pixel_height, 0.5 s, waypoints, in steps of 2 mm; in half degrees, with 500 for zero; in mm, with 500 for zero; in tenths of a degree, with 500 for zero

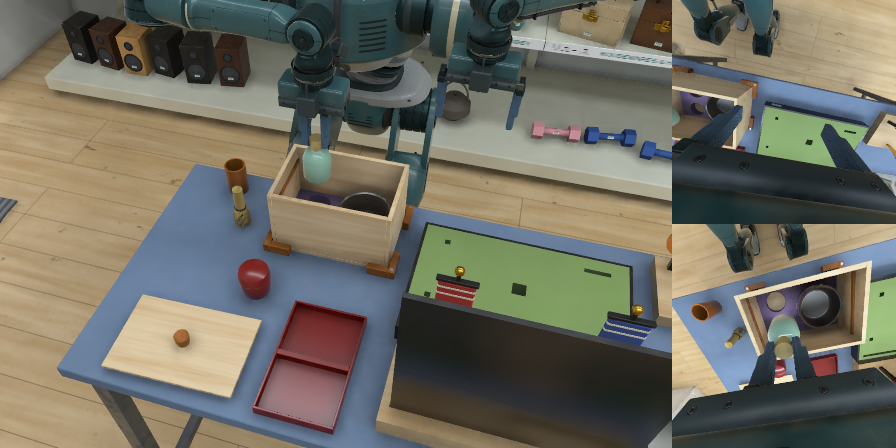R -46 677 828, -1 100 -1, 96 0 -29, 23. L 230 644 847, 0 100 0, 95 0 -31, 110. Base. Camera 1666, -1 74 68, 100 2 0

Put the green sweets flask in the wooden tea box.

R316161452501500500477 L474114511 B500500500
